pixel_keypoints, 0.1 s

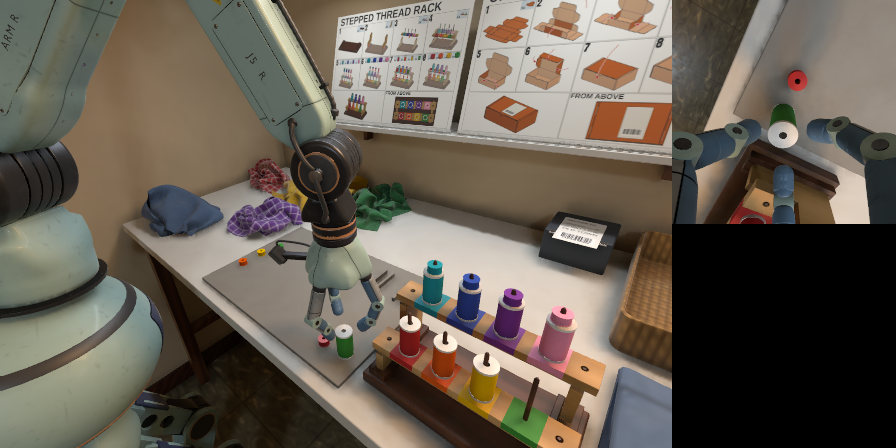R 11 150 513, 8 89 46, 69 -38 62, 43, tips 0 -30 146, 26 15 147, -26 14 146. Base. Camera 1228, -8 -89 -46

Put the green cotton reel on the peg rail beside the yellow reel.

R501559513495668518518638506t500504500i496497500m504498500 B500500500
